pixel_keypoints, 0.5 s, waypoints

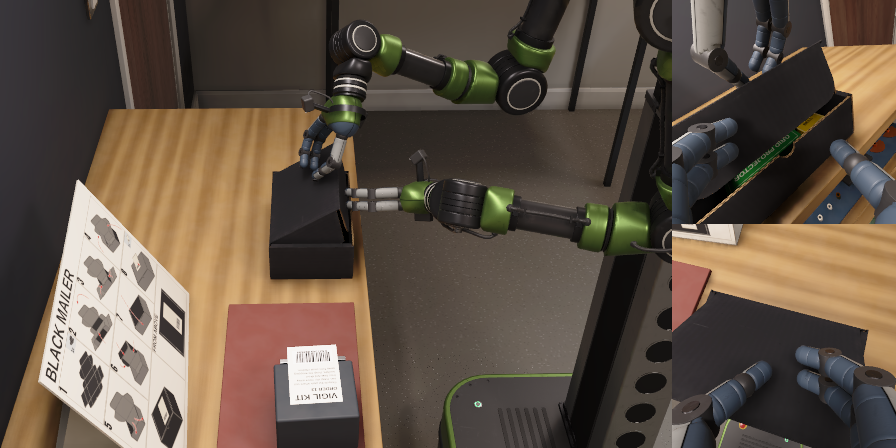R -40 -105 1617, -45 80 40, -38 -58 72, 20, tips 0 -19 145, 12 18 147, -12 18 147. L 56 -52 1619, -85 -4 53, 53 -14 84, 80, tips 0 49 146, 12 -48 147, -12 -47 147. Base. Camera 1974, 1 -78 -62

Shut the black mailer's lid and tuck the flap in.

R514349510488437511482422508t500500500i500500500m500499500 L599466494554459496526468493t500500500i500500500m500497499 B500500500
